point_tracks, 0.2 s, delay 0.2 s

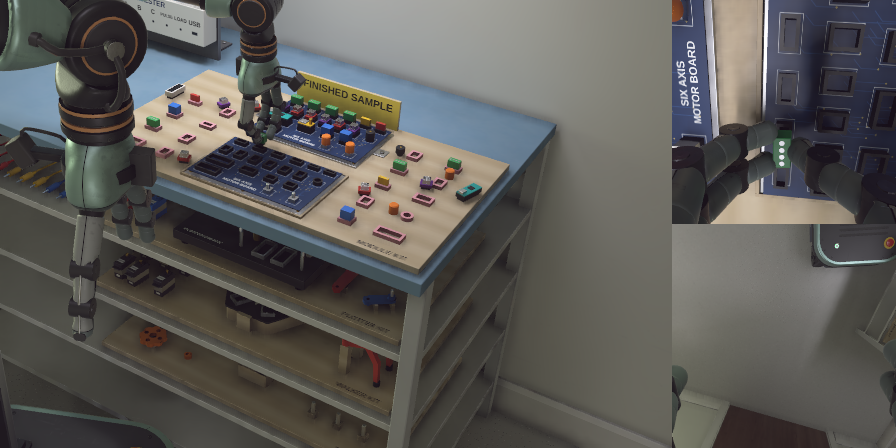R -207 44 842, -7 83 55, 13 -54 83, 126, tips 0 -75 146, 12 74 147, -12 74 147. L -130 -156 1566, -3 80 60, -49 51 -70, 6, tips 0 11 145, 12 -12 146, -12 -12 146. Base. Camera 1584, 6 -83 -55
0: (100.2, 157.0, 0.775)
1: (82.0, 320.4, 0.781)
2: (134.7, 226.9, 0.903)
3: (0.000, -0.075, 0.146)
4: (0.012, 0.074, 0.147)
5: (-0.012, 0.074, 0.147)
10: (258.1, 69.0, 1.494)
11: (255.2, 135.3, 1.557)
12: (263.5, 128.7, 1.575)
13: (0.000, 0.011, 0.145)
14: (0.012, -0.012, 0.146)
15: (-0.012, -0.012, 0.146)
base: (0.000, 0.000, 0.000)

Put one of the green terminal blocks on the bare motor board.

0: (100.6, 157.6, 0.775)
1: (82.3, 320.9, 0.781)
2: (135.0, 227.4, 0.902)
10: (258.5, 69.9, 1.495)
11: (256.6, 135.3, 1.560)
12: (263.0, 130.2, 1.574)
13: (0.000, -0.010, 0.133)
14: (0.012, 0.005, 0.139)
15: (-0.012, 0.003, 0.139)
